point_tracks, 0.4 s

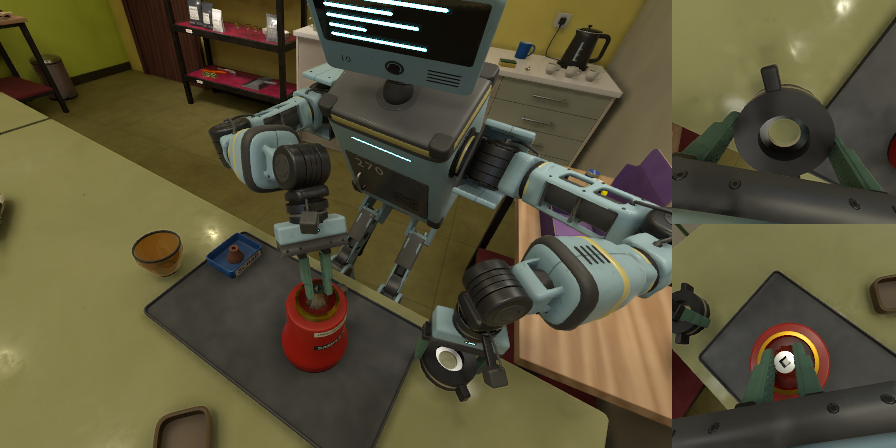R -30 111 538, 12 97 20, -94 18 -30, 21. L 207 248 580, -8 73 67, -97 -21 12, 96. Base. Camera 633, 7 -74 -67
0: (308.1, 219.5, 0.514)
1: (329.0, 285.1, 0.544)
2: (306.0, 290.9, 0.531)
10: (471.1, 323.9, 0.499)
11: (415.6, 349.5, 0.587)
12: (479.6, 365.9, 0.573)
base: (0.000, 0.000, 0.000)

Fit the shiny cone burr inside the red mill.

0: (308.0, 224.2, 0.521)
1: (322.9, 290.1, 0.548)
2: (311.9, 292.9, 0.542)
10: (461.3, 296.2, 0.463)
11: (411.3, 329.8, 0.549)
12: (463.6, 342.9, 0.538)
